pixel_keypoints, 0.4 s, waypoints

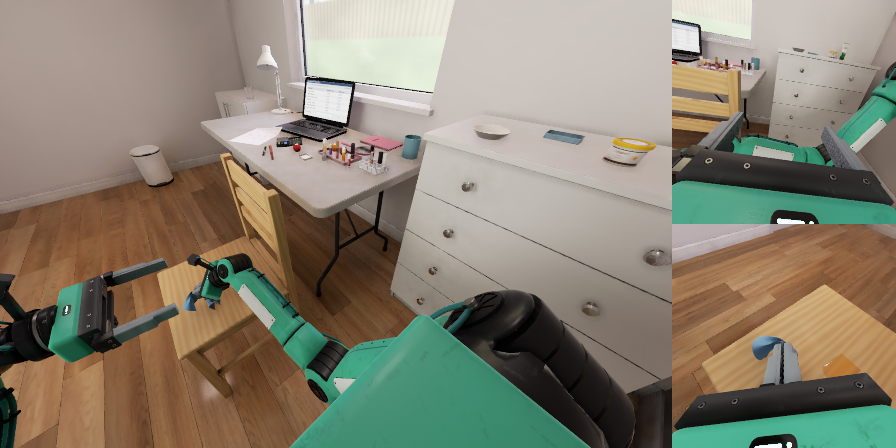R -449 215 728, -78 44 44, -7 -77 64, 2. L -300 108 389, 79 -32 53, 61 50 -61, 110. Camera 1178, 0 -79 -62

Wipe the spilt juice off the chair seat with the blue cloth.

R382579498362600504363594496 L229648500333633501323557500
